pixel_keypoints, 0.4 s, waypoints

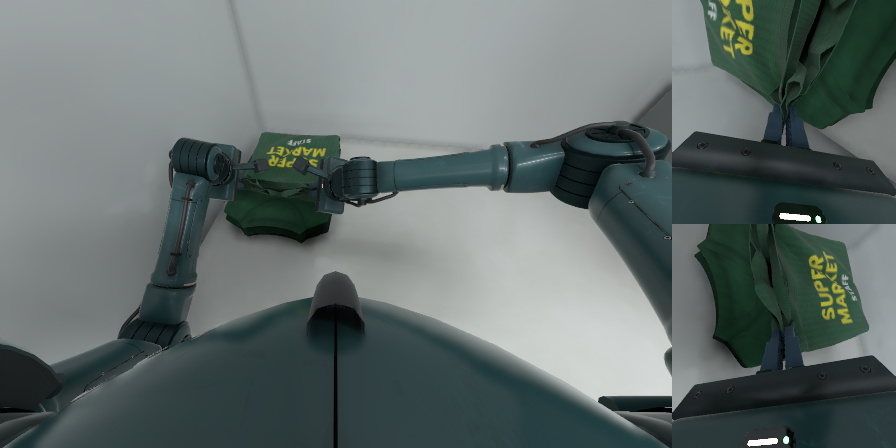R -52 -81 606, -45 -3 89, 12 -99 3, 5. L -241 -105 619, -7 0 100, -12 99 -1, 7. Base. Head 0 52. Camera 1350, 0 -61 -79

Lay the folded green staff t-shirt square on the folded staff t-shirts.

R499452493476462495477452494 L381427498402446499402435499 B500500500 E500500
